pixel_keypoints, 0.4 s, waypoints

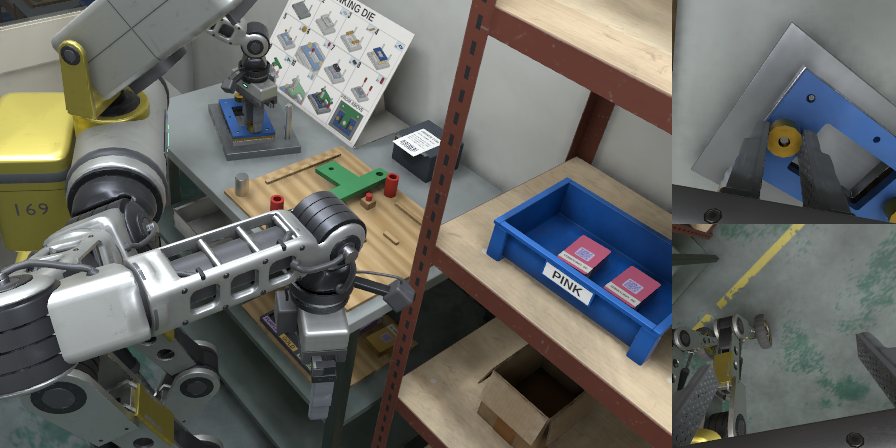R -29 164 839, -10 76 64, 16 65 -74, 110. L -191 -232 1667, -10 76 65, -66 -53 53, 24. Base. Camera 985, 10 -76 -65

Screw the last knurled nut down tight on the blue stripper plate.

R483602500 L419279500410339502424357497 B500500500
